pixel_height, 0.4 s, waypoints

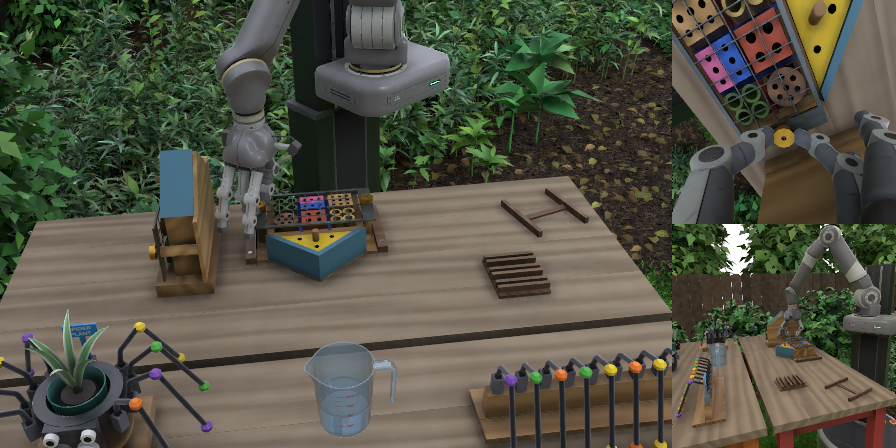R -186 757 1218, 0 100 0, -40 0 -92, 21, tips 0 -23 176, 30 96 176, 0 21 177, -30 96 176. Base. Camera 863, -2 56 83, 100 4 0

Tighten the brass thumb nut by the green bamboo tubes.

R258201106500441501509t500496500i500500500m500504500r500500500 B500500500
